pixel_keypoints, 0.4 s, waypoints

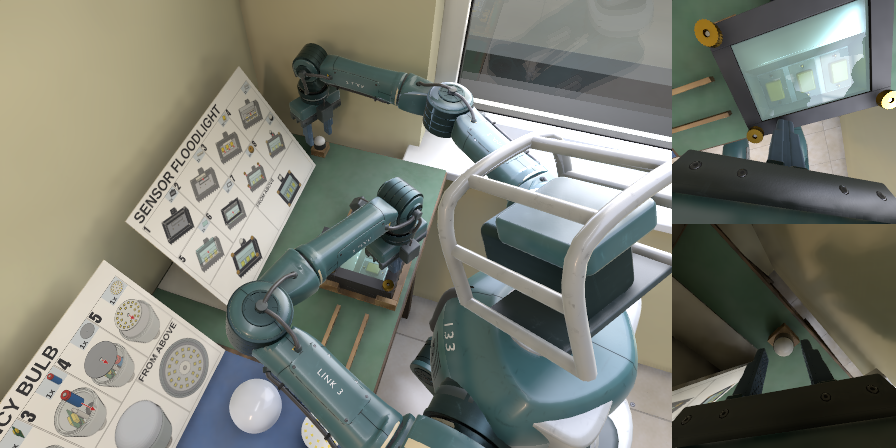R -41 -216 1229, 5 57 82, 77 -55 33, 45. L 114 81 1000, 5 57 82, 78 -54 32, 0. Base. Camera 1721, -5 -57 -82

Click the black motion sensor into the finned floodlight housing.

R479320517 L560509500562555501552565499 B500500500
